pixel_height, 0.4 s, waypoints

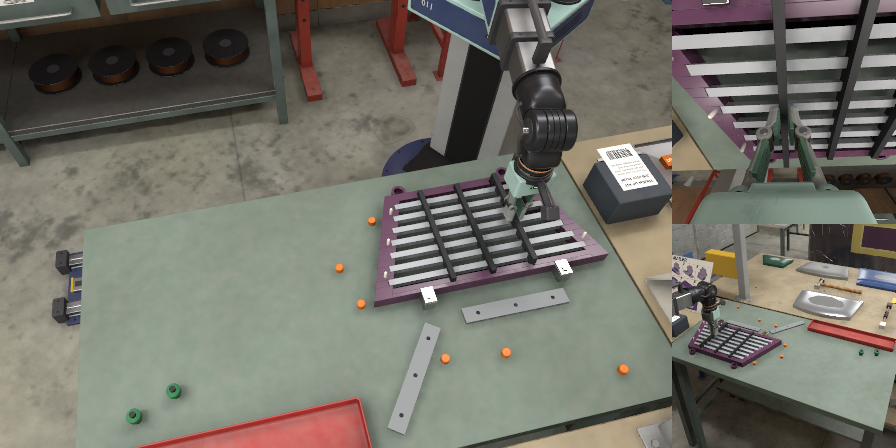R 349 910 657, 0 100 0, -98 0 -21, 9. Base. Camera 965, -1 82 57, 100 1 0

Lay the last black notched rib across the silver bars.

R512215041500500500491 B500500500
